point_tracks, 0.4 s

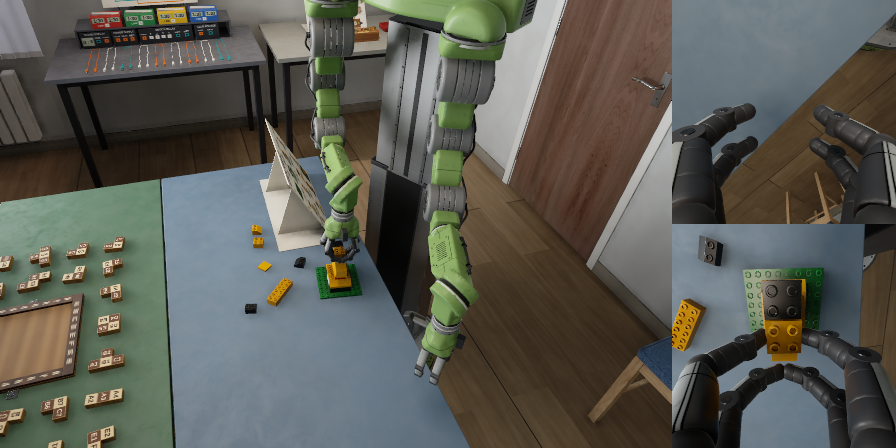R 13 91 1349, -3 76 65, 99 -8 13, 25, tips 19 -20 146, 18 21 146, -18 5 141, -18 -6 141. L 229 328 1096, -3 76 65, 53 -54 65, 53, tips 19 35 146, 18 -35 146, -18 -34 146, -18 35 147. Base. Camera 1074, 2 -76 -65
0: (341.1, 223.1, 1.272)
1: (331.8, 255.4, 1.346)
2: (347.2, 254.1, 1.353)
3: (0.019, -0.020, 0.146)
4: (0.018, 0.021, 0.146)
5: (-0.018, 0.005, 0.141)
6: (-0.018, -0.006, 0.141)
10: (441.7, 331.8, 1.018)
11: (438.8, 351.8, 1.120)
12: (426.5, 374.9, 1.072)
13: (0.019, 0.035, 0.146)
14: (0.018, -0.035, 0.146)
15: (-0.018, -0.034, 0.146)
16: (-0.018, 0.035, 0.147)
base: (0.000, 0.000, 0.000)

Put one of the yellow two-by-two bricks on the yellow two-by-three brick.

0: (340.7, 224.8, 1.276)
1: (334.0, 256.7, 1.352)
2: (344.3, 255.8, 1.356)
3: (0.019, 0.005, 0.135)
4: (0.018, -0.016, 0.127)
5: (-0.018, -0.013, 0.131)
6: (-0.018, 0.013, 0.131)
10: (441.6, 331.8, 1.018)
11: (438.9, 351.8, 1.120)
12: (426.5, 375.0, 1.072)
14: (0.018, -0.035, 0.147)
16: (-0.018, 0.034, 0.147)
